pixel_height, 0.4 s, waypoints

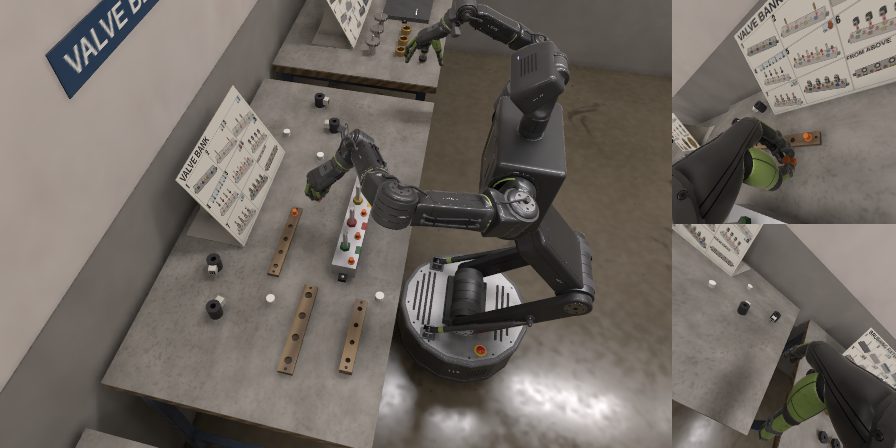R 303 994 1476, 1 100 0, -97 1 24, 96, tips 15 -12 123, 23 106 124, 6 106 125, -10 40 66, -21 39 60. L -57 1094 947, -5 100 -1, 96 5 26, 5, tips 15 -36 124, 24 -56 125, 5 -56 125, -10 -42 57, -22 -41 51. Base. Camera 1212, 0 80 61, 100 1 0

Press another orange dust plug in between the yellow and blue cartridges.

R423060218500500500500t500500500i499500500m499500500r500500500l500500500 L348173163500503500495t501485495i497509497m500508497r500499499l501501501 B500500500
